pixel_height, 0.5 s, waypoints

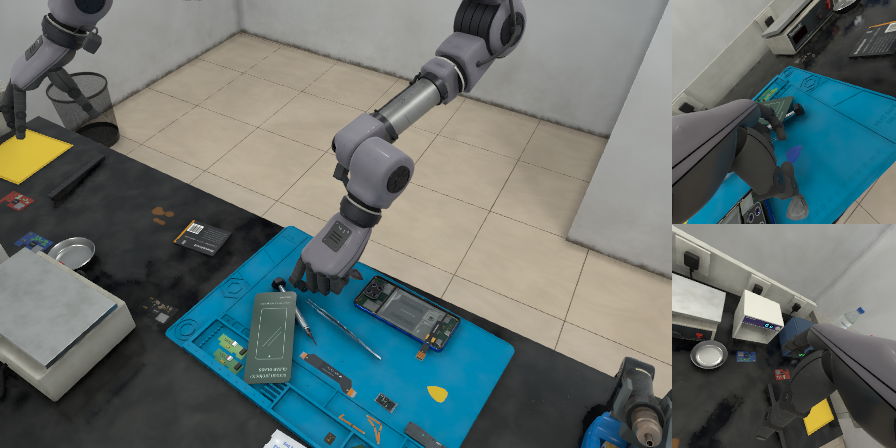R -473 495 757, -1 100 1, -90 -1 -44, 96, tips 15 -12 123, 26 105 124, 5 106 125, -16 106 122, -40 102 103. L -22 680 554, 0 100 1, 75 0 66, 18, tips 16 -23 108, 23 -70 110, 5 -43 74, -11 -40 66, -27 -37 59. Base. Camera 694, 0 70 71, 100 0 0

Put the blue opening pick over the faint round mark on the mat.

R056120198t500500500 L323288000499500500500t500498500i500501500m500500500r500500500l500500500 B500500500
